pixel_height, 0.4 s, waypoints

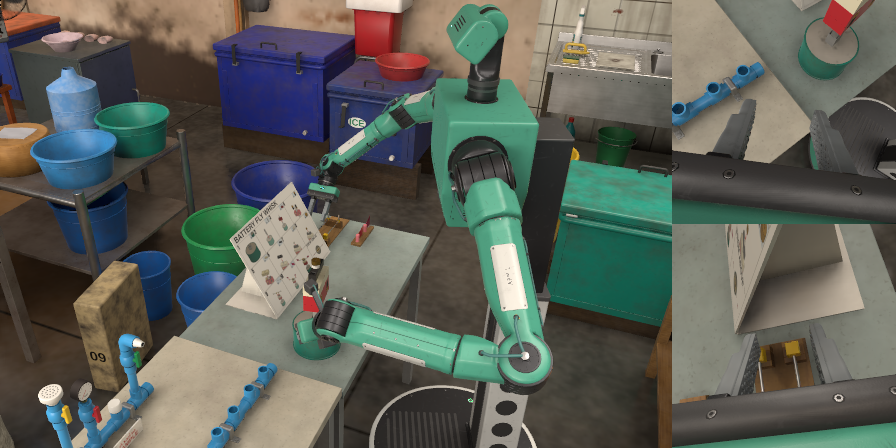R -70 1170 2029, -28 72 -64, -91 2 42, 46. L -52 972 1141, -27 70 66, 93 1 38, 50. Base. Camera 1277, 0 51 86, 100 0 0

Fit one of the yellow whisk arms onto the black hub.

R316222081499496503500 L311331306500500500500 B500500500
